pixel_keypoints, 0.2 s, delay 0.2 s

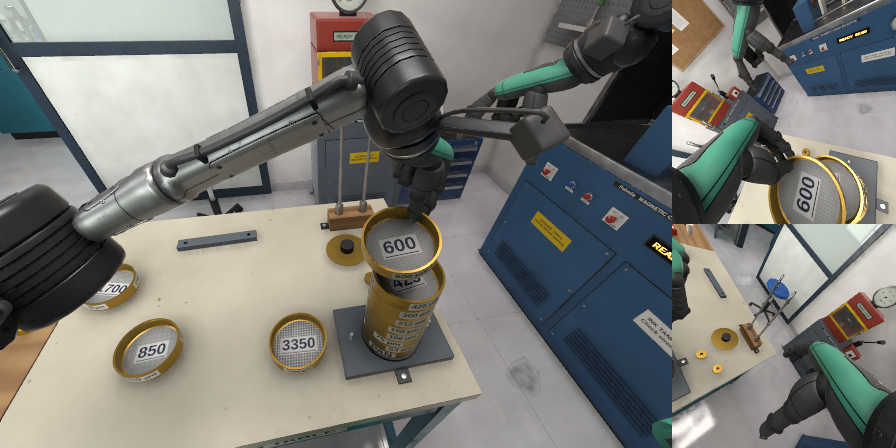R 271 -135 472, -1 74 67, -64 -52 57, 96, tips 15 -12 123, 24 105 124, 6 106 125, -10 40 66, -21 39 60. L 115 -18 391, 0 73 68, -57 56 -61, 0, tips 15 -40 124, 24 -53 125, 6 -53 125, -10 -42 56, -22 -42 51. Base. Camera 1322, 2 -74 -67

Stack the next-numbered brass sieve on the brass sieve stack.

R691261500t500500500i500500500m499500500r500500500l500499501 L620373503592499500597488500t501484494i498507497m500506497r500500501l500500500 B500500500
